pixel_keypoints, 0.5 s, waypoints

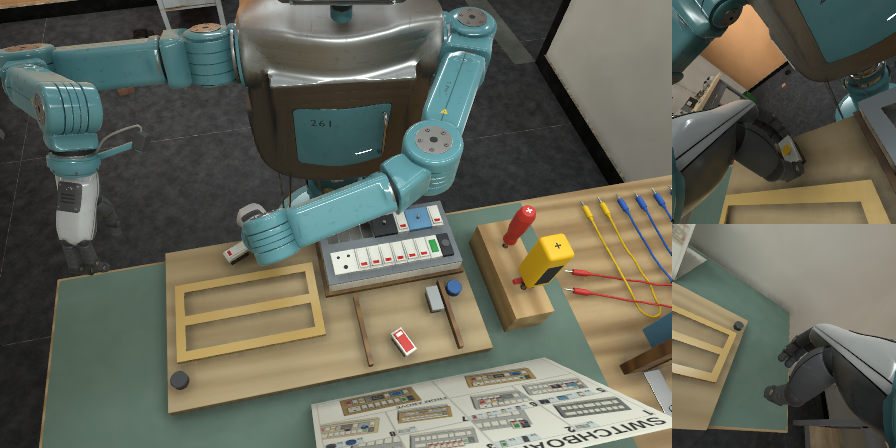R -357 37 747, 0 52 86, -17 84 -51, 44, tips 15 17 124, 21 76 126, 5 76 125. L -138 37 910, 0 52 86, 56 71 -43, 42, tips 15 -17 125, 21 -75 126, 4 -75 125. Camera 854, 0 -52 -86

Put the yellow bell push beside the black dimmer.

R236472500281507502264563499t500500500i500499500m500500500 L416460465431528473420502465t503464488i499524493m501513496
